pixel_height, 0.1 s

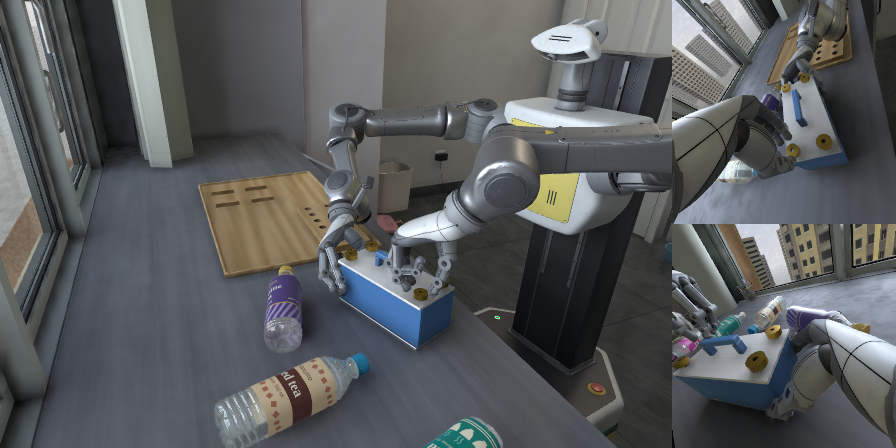R 49 481 755, 53 57 -63, -77 0 -64, 86, tips 10 -1 134, 26 106 137, 8 97 135, -11 46 60. L 136 399 609, 2 100 -1, 84 -2 -55, 25, tips 15 -30 134, 25 -71 135, 7 -71 136, -11 -43 71. Base. Camera 521, 0 43 90, 100 0 0

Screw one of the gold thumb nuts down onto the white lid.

R360277040500500500485t495531499i499489502m499483498r500500500 L420282122500454502500t500500500i500500500m500500500r500500501 B500500500
